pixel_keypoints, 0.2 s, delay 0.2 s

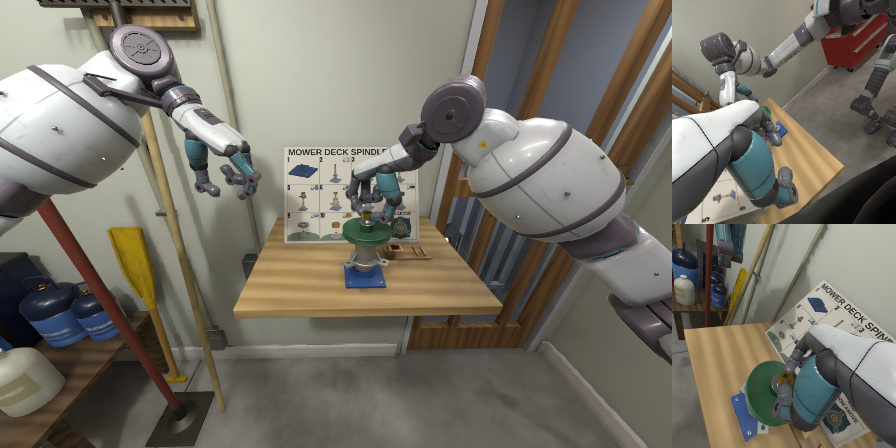R 72 -13 498, -7 90 44, -63 -38 67, 8, tips 24 37 133, 26 77 135, 9 56 79. L -210 -53 446, 0 88 47, -97 -11 20, 24, tips 24 -28 133, 25 -89 135, 9 -54 93. Camera 380, 0 -88 -47

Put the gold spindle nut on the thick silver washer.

R539410489533494500530489496t501507497i501492497m500499501 L379363501384458502405461499t500500500i500500500m500500500
